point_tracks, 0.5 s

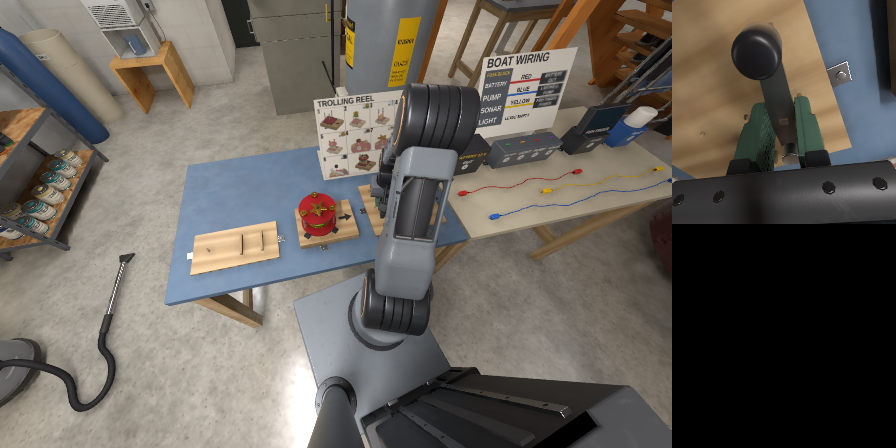R 165 -84 815, 0 53 85, -100 -4 2, 21. Base. Head -22 58. Camera 1536, 0 -53 -85
0: (386.9, 176.7, 0.713)
1: (386.1, 200.2, 0.815)
2: (374.8, 199.8, 0.816)
base: (0.000, 0.000, 0.000)
head: (-0.383, 1.013)

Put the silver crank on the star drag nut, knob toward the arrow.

0: (360.2, 163.6, 0.617)
1: (358.9, 190.1, 0.723)
2: (354.9, 193.7, 0.715)
